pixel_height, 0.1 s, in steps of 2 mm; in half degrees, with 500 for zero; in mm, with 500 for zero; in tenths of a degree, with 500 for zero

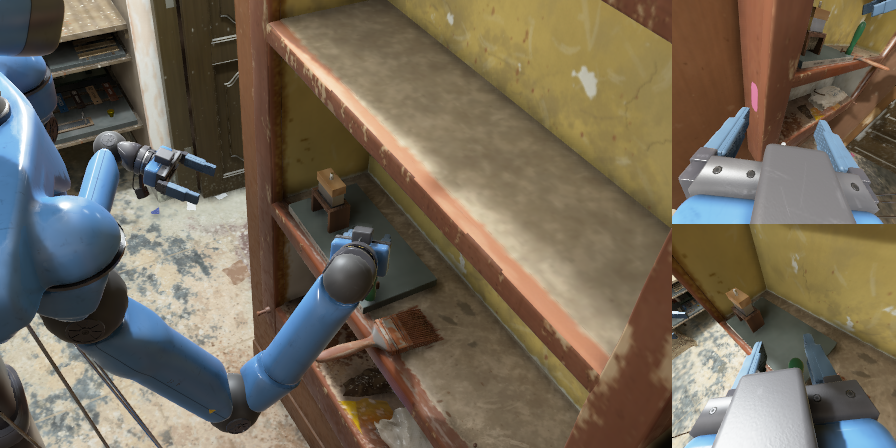R 95 907 930, 20 47 86, 98 -4 -21, 55. L -263 1072 1271, 94 24 -23, -24 0 -97, 94. Base. Camera 2235, 3 68 73, 100 -4 0

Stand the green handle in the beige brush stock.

R372262653505487503497 L201182581 B500500500
